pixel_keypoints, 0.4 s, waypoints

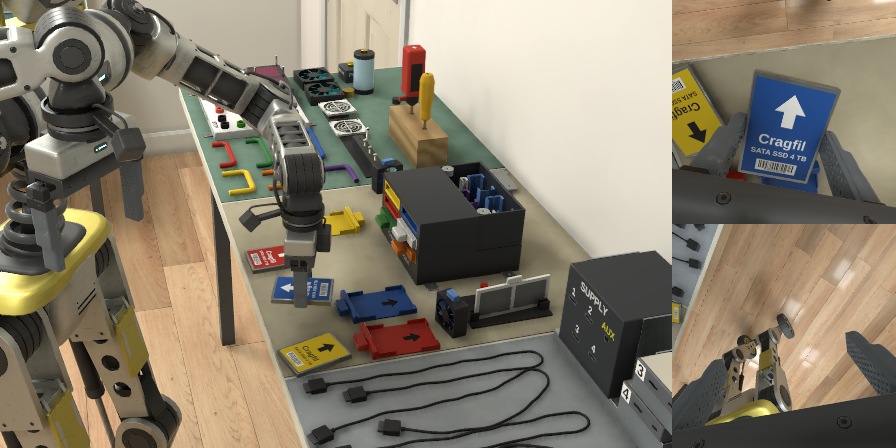R -256 9 1008, -1 86 51, -51 43 -74, 110. L -54 103 1551, -1 86 50, 7 -50 86, 68. Base. Camera 931, 1 -86 -50

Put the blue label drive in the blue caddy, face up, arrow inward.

L486494504501574496470602513
